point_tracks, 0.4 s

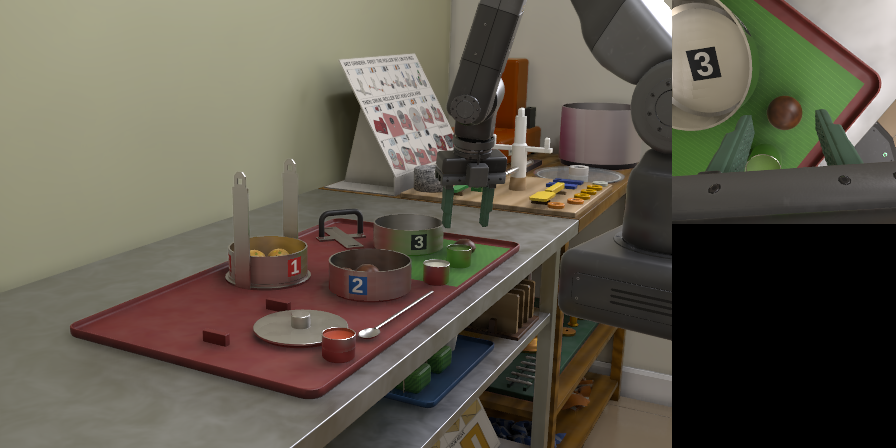R 226 -8 1427, -3 91 41, 99 -4 15, 56. Base. Camera 406, 0 -97 -24
0: (471.2, 153.1, 1.378)
1: (443.3, 219.2, 1.422)
2: (485.5, 217.5, 1.433)
base: (0.000, 0.000, 0.000)

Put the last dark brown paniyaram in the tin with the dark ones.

0: (470.1, 171.7, 1.387)
1: (442.6, 237.0, 1.429)
2: (484.6, 235.1, 1.441)
